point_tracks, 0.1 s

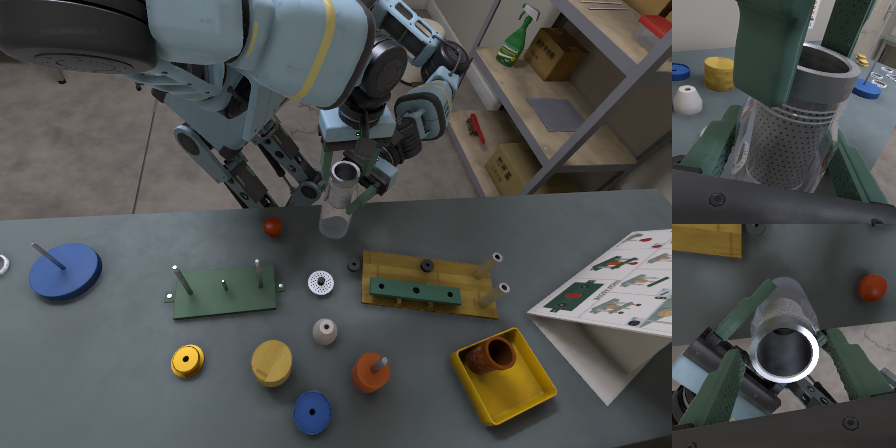R 19 -98 605, -13 55 82, -96 15 -25, 69. L 2 -55 655, -70 63 -34, -72 -63 30, 66. Base. Camera 638, 13 -55 -83
0: (357.7, 114.9, 0.507)
1: (368.1, 166.6, 0.617)
2: (321.8, 171.7, 0.594)
10: (376.1, 160.5, 0.696)
11: (320.8, 182.3, 0.668)
12: (352.4, 208.6, 0.642)
base: (0.000, 0.000, 0.000)

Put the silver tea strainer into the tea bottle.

0: (358.0, 113.9, 0.505)
1: (368.3, 165.9, 0.615)
2: (321.9, 171.0, 0.593)
10: (376.1, 160.4, 0.696)
11: (322.7, 183.8, 0.666)
12: (350.3, 206.8, 0.643)
